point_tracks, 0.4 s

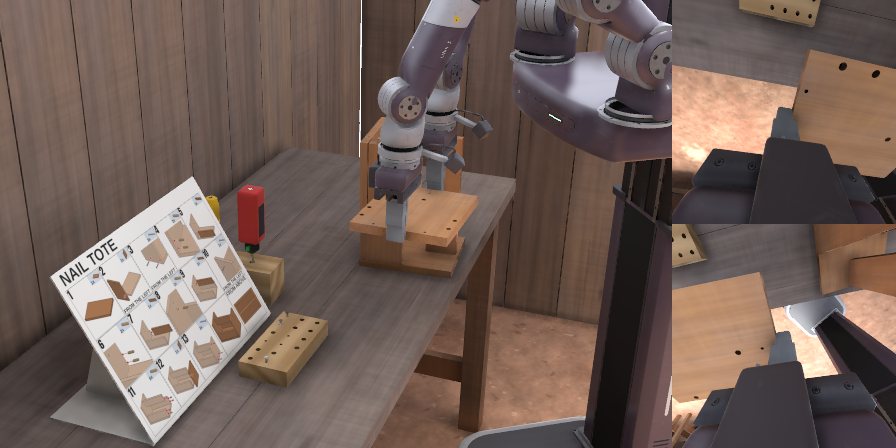R 182 -65 1692, 1 90 44, 38 -41 83, 0. L 98 15 1514, -2 91 40, 38 -37 85, 0. Base. Camera 1663, 0 -91 -42
0: (436.6, 125.6, 1.638)
1: (432.6, 189.6, 1.683)
2: (435.8, 185.4, 1.700)
10: (398.4, 163.3, 1.465)
11: (396.8, 230.0, 1.522)
12: (392.8, 234.6, 1.505)
base: (0.000, 0.000, 0.000)

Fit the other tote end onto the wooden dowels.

0: (434.6, 149.9, 1.652)
1: (429.8, 213.3, 1.694)
2: (433.0, 209.1, 1.711)
10: (399.3, 190.1, 1.489)
11: (398.6, 254.0, 1.548)
12: (394.8, 259.1, 1.531)
